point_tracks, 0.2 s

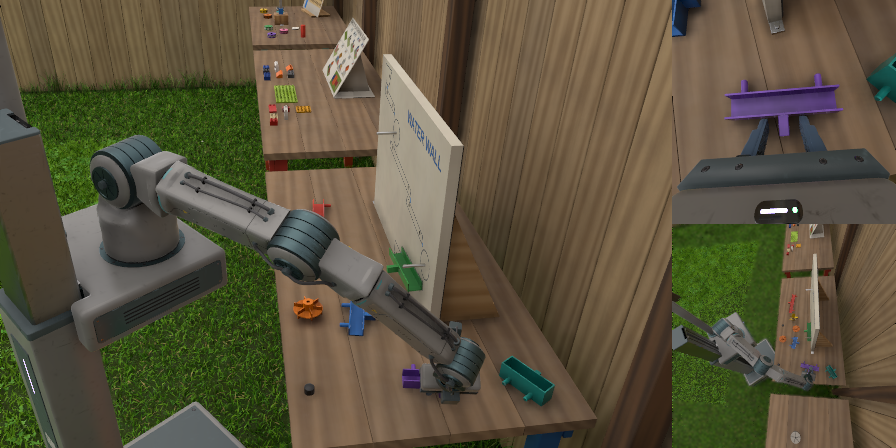R 222 347 1271, 1 46 89, 100 3 -3, 44. Base. Camera 967, 2 -86 -52
0: (450.4, 375.2, 1.165)
1: (425.9, 388.5, 1.272)
2: (456.5, 389.6, 1.271)
base: (0.000, 0.000, 0.000)

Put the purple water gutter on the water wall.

0: (450.9, 375.2, 1.165)
1: (435.6, 388.9, 1.272)
2: (447.0, 389.4, 1.271)
